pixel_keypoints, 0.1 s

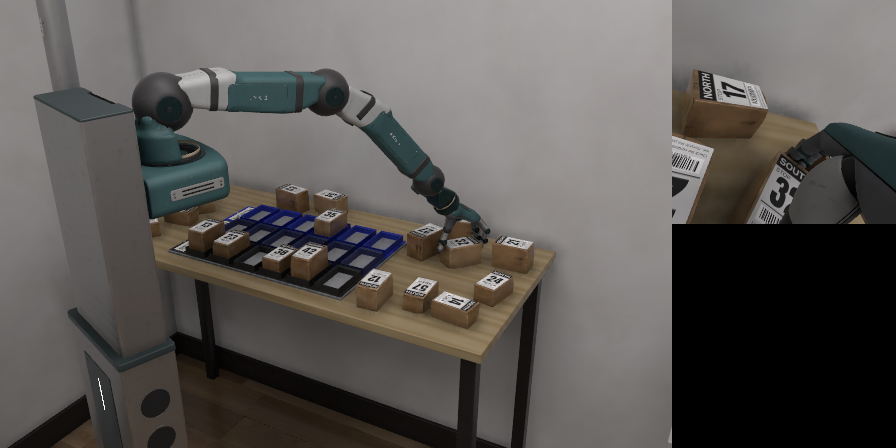R 324 52 1832, 0 87 49, 95 -15 27, 96, tips 15 -12 123, 21 102 125, 4 97 125. Base. Camera 851, -3 -91 -40

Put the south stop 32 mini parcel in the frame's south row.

R628458495606524497641516494t503519504i499491502m501495500 B500500500
